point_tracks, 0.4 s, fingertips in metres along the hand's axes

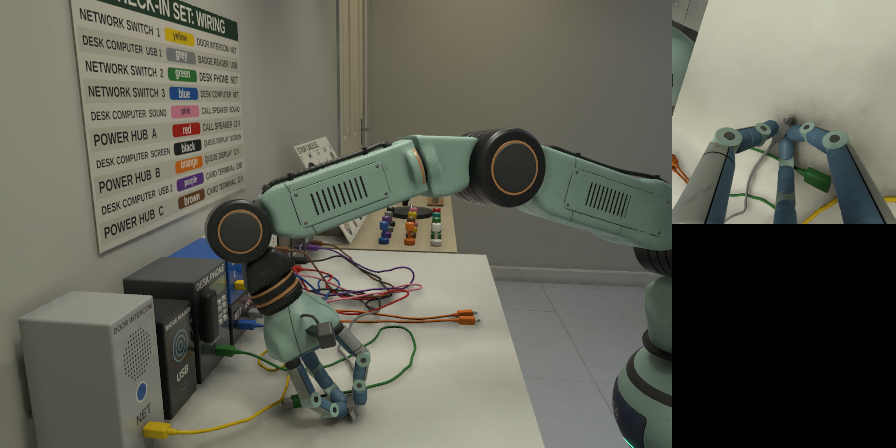R 12 219 673, 51 84 17, -86 49 14, 9, tips 0 -16 147, 8 8 144, -8 8 144. Base. Camera 381, -1 -98 -22
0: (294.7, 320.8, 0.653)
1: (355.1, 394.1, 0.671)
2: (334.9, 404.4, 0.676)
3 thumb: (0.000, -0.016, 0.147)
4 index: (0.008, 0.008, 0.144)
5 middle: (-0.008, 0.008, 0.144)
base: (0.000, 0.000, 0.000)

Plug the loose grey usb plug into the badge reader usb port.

0: (299.0, 313.5, 0.652)
1: (355.3, 390.8, 0.671)
2: (322.6, 403.2, 0.676)
3 thumb: (0.000, -0.020, 0.147)
4 index: (0.018, 0.010, 0.147)
5 middle: (-0.018, 0.010, 0.147)
